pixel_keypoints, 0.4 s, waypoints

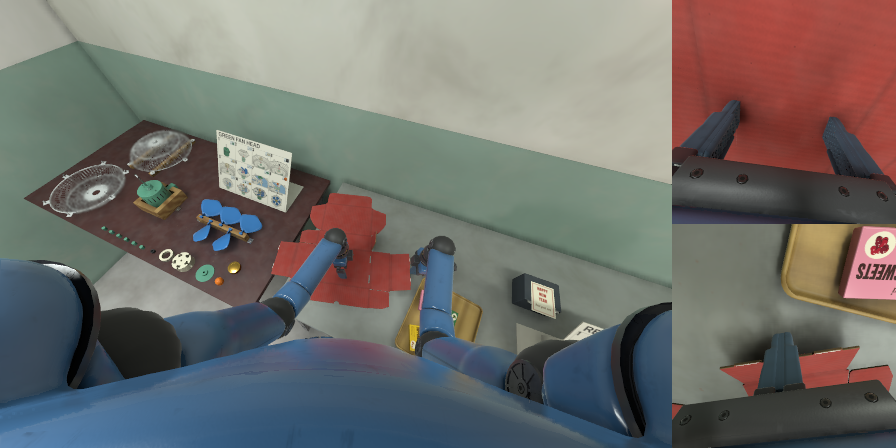R 317 192 911, -11 52 85, -14 83 -53, 0. L 36 173 952, 17 55 82, 13 -83 54, 94. Base. Camera 911, 0 -54 -84

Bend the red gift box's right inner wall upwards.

R586547484569560485569567484 L503542510509541512506581506 B500500500
